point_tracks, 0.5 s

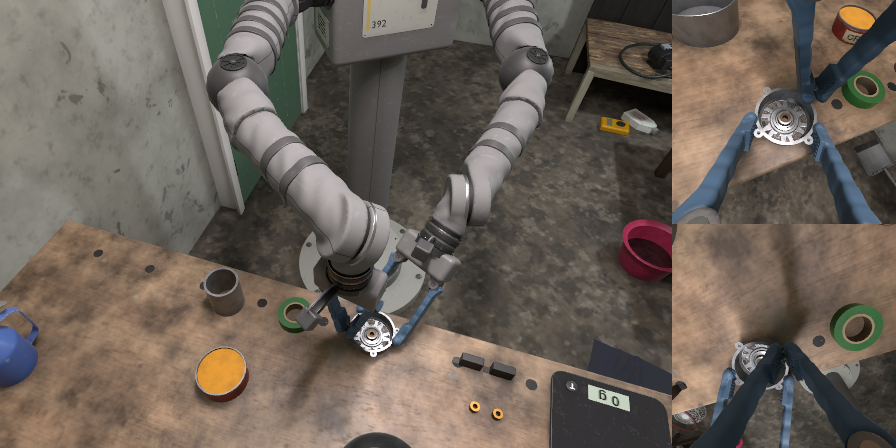R 20 169 749, 0 64 77, -88 -37 31, 2. L 82 168 778, -52 83 21, -69 -55 46, 67. Camera 727, 0 -64 -77
0: (348.6, 285.5, 0.658)
1: (352.8, 326.8, 0.746)
2: (341.1, 321.0, 0.753)
10: (420.4, 263.8, 0.754)
11: (363.8, 303.8, 0.799)
12: (401.0, 336.5, 0.758)

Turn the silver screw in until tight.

0: (349.1, 285.3, 0.658)
1: (346.7, 329.2, 0.743)
2: (347.8, 318.4, 0.756)
10: (419.8, 264.0, 0.754)
11: (365.1, 305.5, 0.797)
12: (398.3, 334.6, 0.761)
